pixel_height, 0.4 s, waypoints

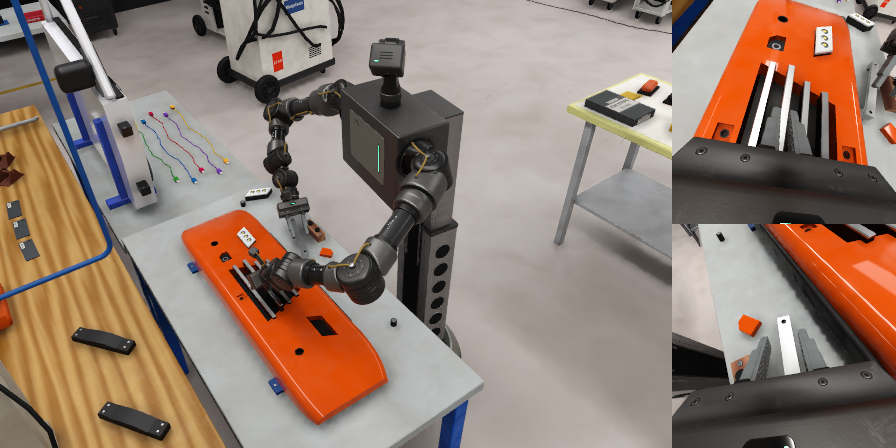R -184 1293 1543, 24 63 -74, -95 0 -31, 39. L -301 1245 1282, -43 64 64, 83 0 56, 11. Base. Camera 1344, -3 63 78, 100 4 0

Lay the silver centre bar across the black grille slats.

R299233047500499500497 L257276093501499500489 B500500499
